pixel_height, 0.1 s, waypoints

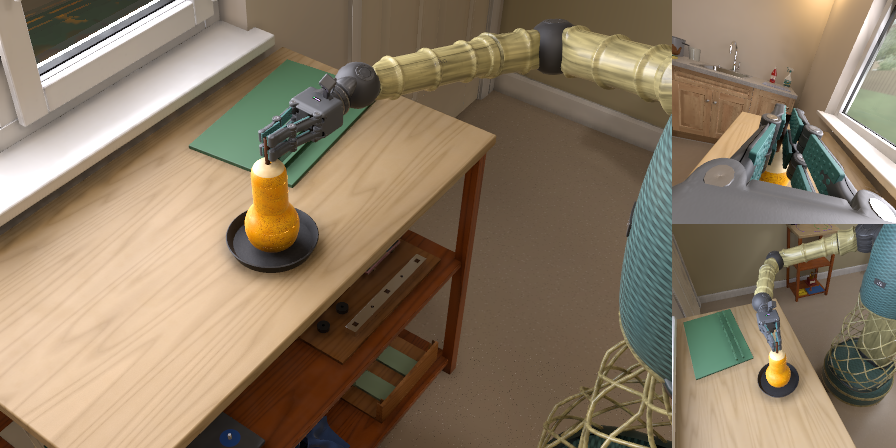R -108 964 1262, -65 0 -76, -76 1 65, 9. Camera 1195, 0 67 74, 100 0 0

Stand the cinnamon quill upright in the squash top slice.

R272145223500500499491
